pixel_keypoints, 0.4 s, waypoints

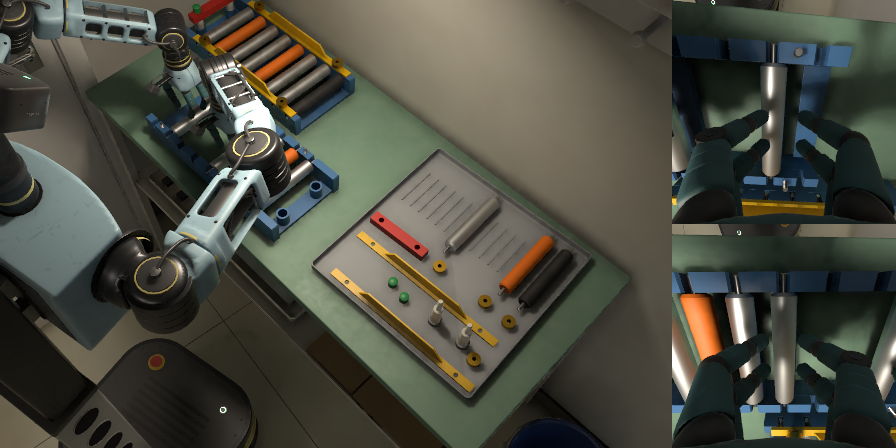R -230 -179 1508, -1 53 85, -71 -60 37, 29, tips 19 -23 131, 19 22 131, -19 22 130, -19 -23 131. L -340 -278 1567, 0 53 85, -75 -57 35, 29, tips 19 22 130, 19 -24 131, -19 -24 131, -19 22 130. Base. Camera 1264, 0 -53 -85

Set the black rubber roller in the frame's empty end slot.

R435330460448397461432373464t500499500i500502500m500502500r500499501 L326192509327249506349255512t500502501i500499500m500499500r500502501 B500500500
